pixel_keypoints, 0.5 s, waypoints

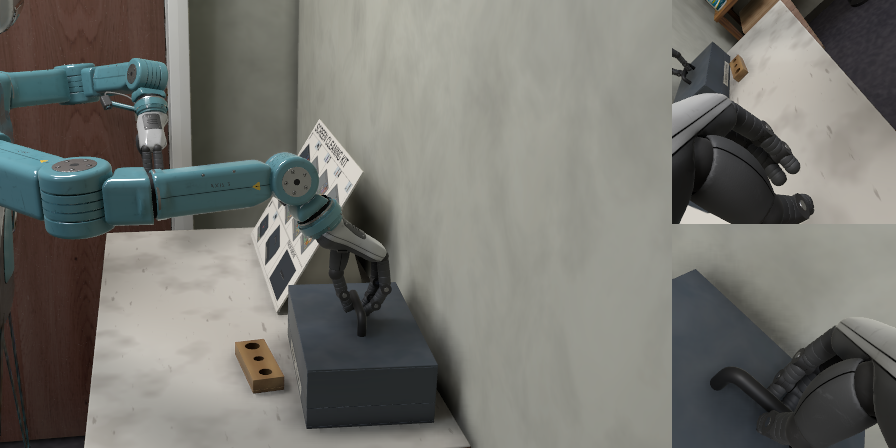R 31 116 1339, -4 95 32, 99 -1 15, 10, tips 15 34 124, 21 59 126, 4 59 127. L -370 -83 1826, -3 95 33, -33 -32 89, 20, tips 16 -29 124, 21 -64 125, 4 -64 125. Base. Camera 665, 3 -94 -33

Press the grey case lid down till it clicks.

R523500500499615498540615502t500485500i500516499m500517499 L313349500314432501317442499t500500500i500500500m500500500 B500500500
